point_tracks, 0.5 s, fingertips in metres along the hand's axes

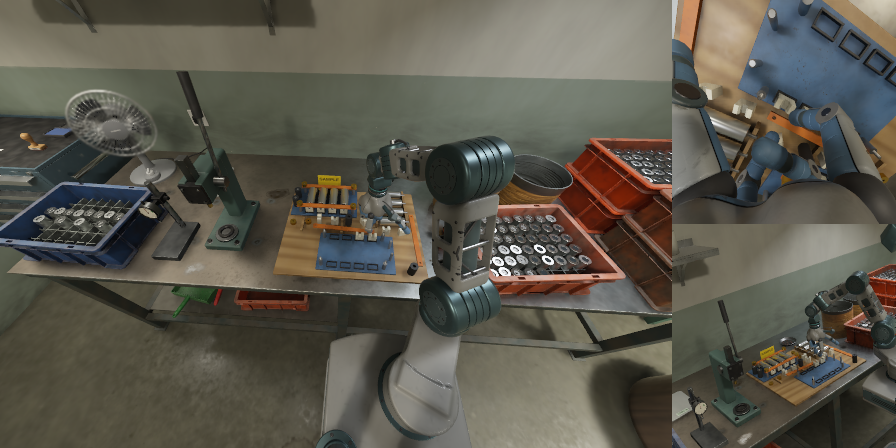R 130 3 823, 1 65 76, -93 -27 24, 84, tips 0 -126 136, 22 0 157, 0 -24 99, -22 0 158. Base. Head 4 50. Camera 1543, 0 -64 -77
0: (374.7, 199.9, 0.733)
1: (384.4, 227.7, 0.811)
2: (357.0, 220.1, 0.836)
3 thumb: (0.000, -0.126, 0.136)
4 index: (0.022, 0.000, 0.157)
5 middle: (0.000, -0.024, 0.099)
6 ring: (-0.022, 0.000, 0.158)
base: (0.000, 0.000, 0.000)
head: (0.078, 0.880)

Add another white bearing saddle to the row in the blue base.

0: (365.3, 188.2, 0.773)
1: (372.3, 221.0, 0.830)
2: (354.9, 206.1, 0.890)
3 thumb: (0.000, -0.127, 0.135)
5 middle: (0.000, -0.023, 0.099)
